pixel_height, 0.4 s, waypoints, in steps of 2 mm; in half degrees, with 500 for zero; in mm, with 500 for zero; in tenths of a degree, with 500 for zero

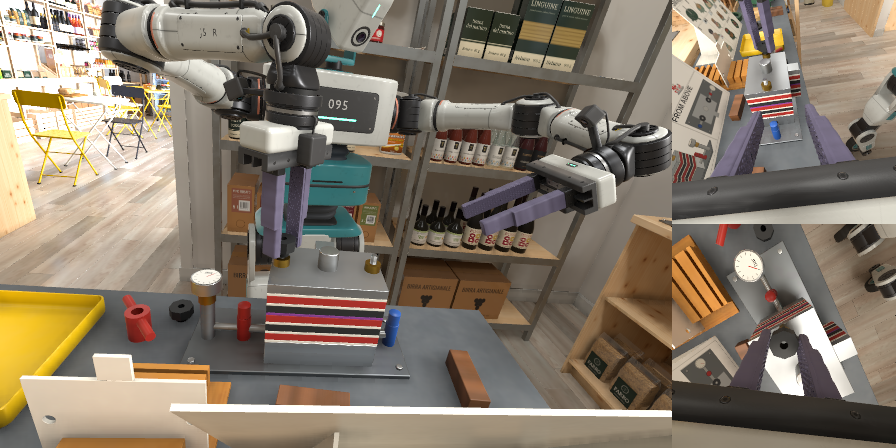R -48 222 431, 0 100 0, 54 0 84, 36. L 251 171 494, -86 50 -7, -8 0 100, 56. Base. Camera 1265, 5 39 92, 99 -12 0

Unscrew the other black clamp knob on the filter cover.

R282241522500398500464 L479216547 B500500500
